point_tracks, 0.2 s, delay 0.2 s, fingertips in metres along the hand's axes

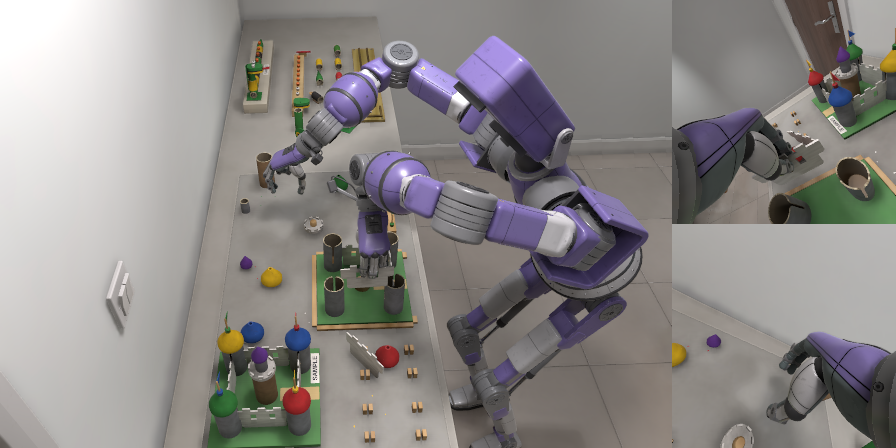R -130 -94 1520, 2 72 69, -98 -12 15, 56, tips 15 11 124, 23 82 126, 6 82 125, -10 41 66. L 69 101 1260, 2 75 66, -9 -65 75, 0, tips 15 -39 125, 24 -52 126, 7 -53 125, -10 -41 58. Base. Camera 1976, -2 -72 -69
0: (282.3, 150.7, 1.437)
1: (299.9, 189.0, 1.515)
2: (272.0, 185.9, 1.526)
3 thumb: (0.015, 0.011, 0.124)
4 index: (0.023, 0.082, 0.126)
5 middle: (0.006, 0.082, 0.125)
6 ring: (-0.010, 0.041, 0.066)
10: (367.4, 227.9, 1.182)
11: (365.8, 265.6, 1.268)
12: (367.0, 272.1, 1.253)
13 thumb: (0.015, -0.039, 0.125)
14 index: (0.024, -0.052, 0.126)
15 middle: (0.007, -0.053, 0.125)
16 ring: (-0.010, -0.041, 0.058)
base: (0.000, 0.000, 0.000)

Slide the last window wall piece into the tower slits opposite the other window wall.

0: (269.1, 128.9, 1.507)
1: (286.2, 166.9, 1.584)
2: (260.0, 163.1, 1.597)
5 middle: (0.006, 0.081, 0.125)
10: (366.2, 229.0, 1.190)
11: (364.7, 266.4, 1.276)
12: (365.8, 272.9, 1.261)
13 thumb: (0.016, -0.046, 0.122)
14 index: (0.023, -0.048, 0.125)
15 middle: (0.006, -0.050, 0.124)
16 ring: (-0.010, -0.042, 0.058)
